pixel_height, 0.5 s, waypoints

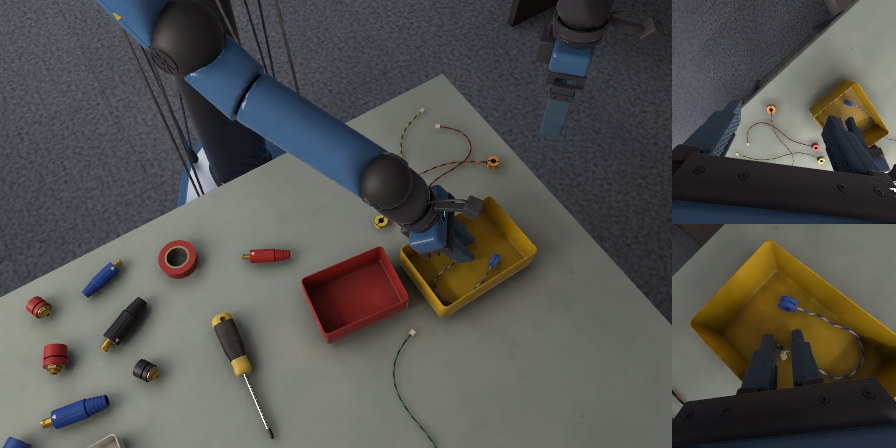R 165 879 422, 59 81 -7, -12 0 -99, 20. L 294 710 575, 5 99 -11, -36 -8 -93, 94. Camera 907, -4 88 47, 100 5 0

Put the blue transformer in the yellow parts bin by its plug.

R457225099500500500540 L557102197
